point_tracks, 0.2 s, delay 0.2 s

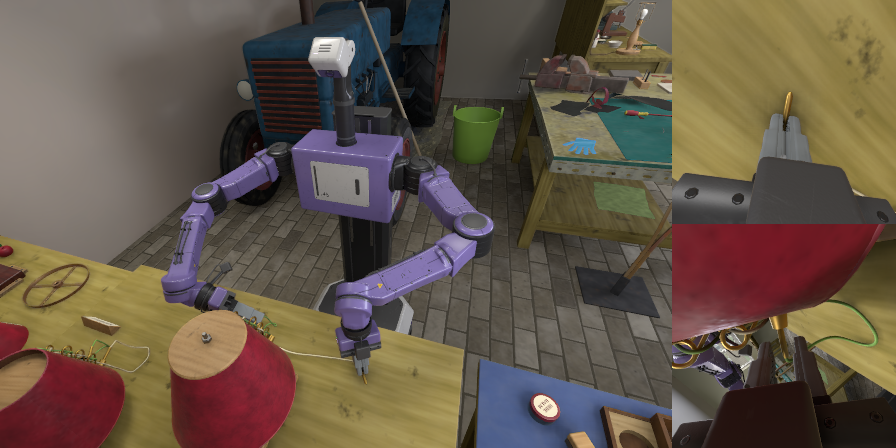R -200 242 846, 90 42 8, -29 47 83, 22. L 62 349 810, 12 88 46, -97 20 -13, 5. Base. Camera 787, -8 -79 -61
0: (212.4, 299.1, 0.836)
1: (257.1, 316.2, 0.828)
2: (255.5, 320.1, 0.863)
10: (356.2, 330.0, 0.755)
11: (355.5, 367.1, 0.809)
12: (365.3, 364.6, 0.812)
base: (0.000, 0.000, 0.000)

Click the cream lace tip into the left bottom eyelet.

0: (204.3, 291.5, 0.832)
1: (248.3, 310.8, 0.824)
2: (246.5, 315.1, 0.859)
10: (356.3, 330.7, 0.756)
11: (356.6, 367.6, 0.810)
12: (364.5, 365.5, 0.813)
